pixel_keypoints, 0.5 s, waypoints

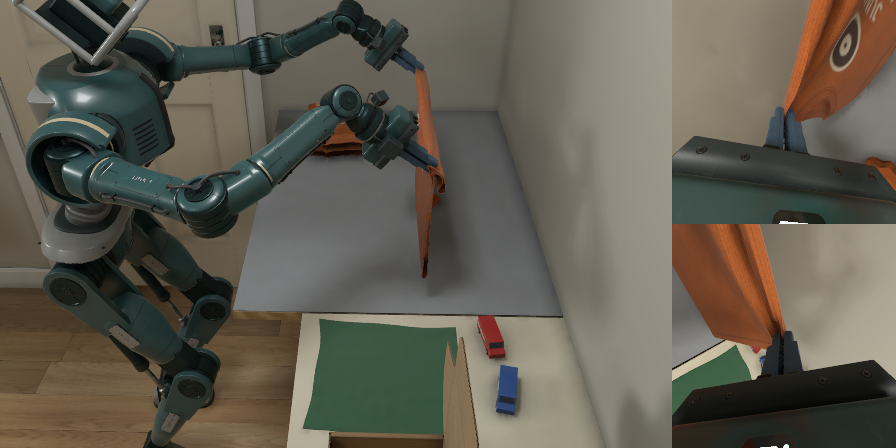R 177 -114 1243, 81 48 34, 58 -63 -52, 4. L 196 -375 1580, 81 49 33, -59 63 51, 4. Base. Camera 1799, -2 -79 -61

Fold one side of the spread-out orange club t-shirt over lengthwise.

R523380516568436517574428520 L527241513562290513566283516 B500500500
